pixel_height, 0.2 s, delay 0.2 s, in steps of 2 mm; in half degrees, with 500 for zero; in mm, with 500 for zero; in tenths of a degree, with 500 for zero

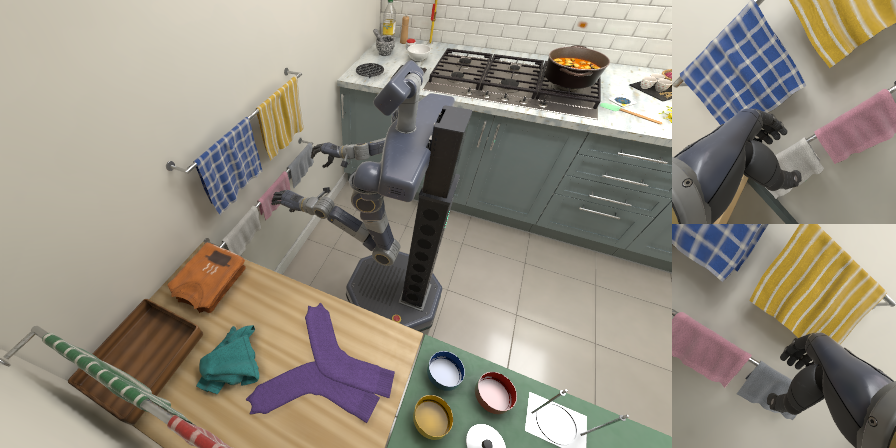R -144 1036 1337, -58 79 21, -72 -62 33, 56, tips 15 11 124, 21 82 125, 4 81 125, -12 82 122, -28 86 110. L -284 1036 1044, -53 79 32, 70 62 -36, 61, tips 15 -9 125, 21 -86 126, 4 -85 125, -12 -84 122, -28 -87 109. Base. Camera 1899, -4 75 66, 100 6 0

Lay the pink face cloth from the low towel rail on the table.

R307166417508496526493t500504500i500497500m500498500r500498500l500496500 L279201417516504522482t500485499i500509499m500505500r500503500l500504500 B500500500
